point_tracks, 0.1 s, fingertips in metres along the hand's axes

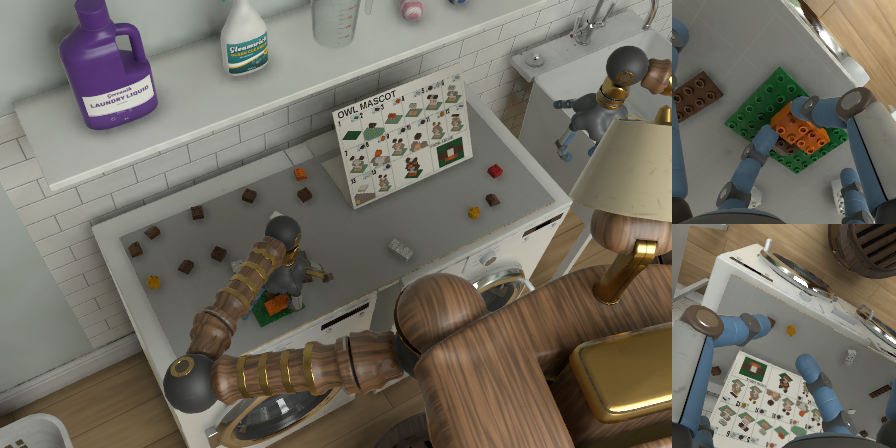R 587 -169 1704, -5 56 83, -97 18 -18, 44, tips 0 -32 179, 146 0 158, 0 32 179, -146 0 158. L -127 186 1830, -3 59 81, 48 72 -50, 25, tips 0 23 178, 116 0 177, 0 -22 178, -116 0 177. Base. Camera 1674, 5 -56 -83
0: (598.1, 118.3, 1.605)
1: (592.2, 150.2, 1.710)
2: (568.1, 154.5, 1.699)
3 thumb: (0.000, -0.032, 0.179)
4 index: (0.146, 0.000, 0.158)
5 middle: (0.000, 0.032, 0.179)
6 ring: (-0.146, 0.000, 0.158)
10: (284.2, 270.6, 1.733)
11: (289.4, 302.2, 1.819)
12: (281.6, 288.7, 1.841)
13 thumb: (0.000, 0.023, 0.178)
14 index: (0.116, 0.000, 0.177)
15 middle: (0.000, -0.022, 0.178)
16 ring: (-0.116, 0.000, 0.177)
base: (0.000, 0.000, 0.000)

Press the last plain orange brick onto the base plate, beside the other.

0: (598.2, 118.4, 1.605)
1: (592.3, 150.3, 1.710)
2: (568.3, 154.6, 1.698)
4 index: (0.146, 0.000, 0.157)
5 middle: (0.000, 0.031, 0.178)
6 ring: (-0.146, 0.000, 0.157)
10: (284.5, 271.3, 1.735)
11: (288.4, 300.5, 1.825)
12: (283.2, 291.5, 1.840)
13 thumb: (0.000, 0.001, 0.165)
15 middle: (0.000, 0.009, 0.157)
16 ring: (-0.115, 0.000, 0.177)
